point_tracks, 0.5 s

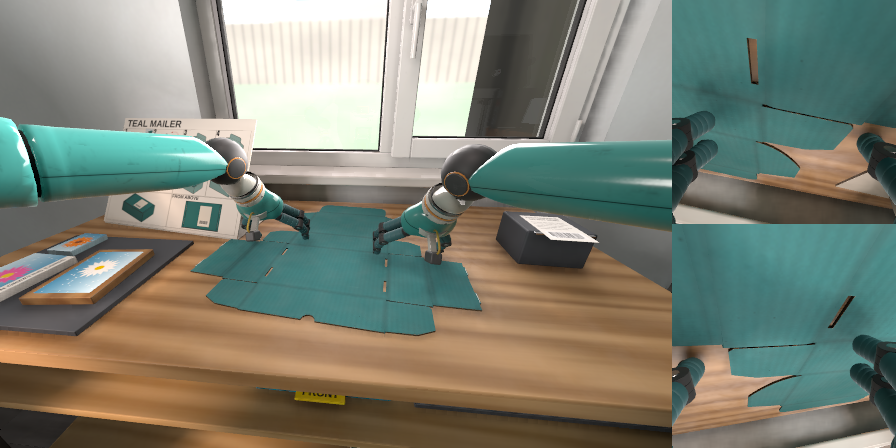R 143 49 533, -14 49 86, -99 -12 -9, 108, tips 0 -68 144, 12 58 147, -12 58 147. L -127 19 598, 21 50 84, -98 8 20, 104, tips 0 63 145, 12 -58 146, -12 -58 146. Base. Head 8 24. Camera 1065, 0 -91 -41
0: (429.9, 217.0, 0.430)
1: (433.0, 249.6, 0.539)
2: (373.8, 242.8, 0.528)
3: (0.000, -0.068, 0.144)
4: (0.012, 0.058, 0.147)
5: (-0.012, 0.058, 0.147)
10: (256.6, 202.1, 0.497)
11: (256.4, 233.0, 0.610)
12: (305.8, 229.4, 0.586)
13: (0.000, 0.063, 0.145)
14: (0.012, -0.058, 0.146)
15: (-0.012, -0.058, 0.146)
base: (0.000, 0.000, 0.000)
head: (0.141, 0.418)

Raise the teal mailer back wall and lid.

0: (435.6, 222.2, 0.397)
1: (437.7, 263.5, 0.497)
2: (376.0, 255.0, 0.488)
3: (0.000, -0.061, 0.145)
10: (247.8, 208.8, 0.452)
11: (249.2, 247.2, 0.556)
12: (301.5, 242.9, 0.532)
13: (0.000, 0.058, 0.146)
head: (0.138, 0.417)
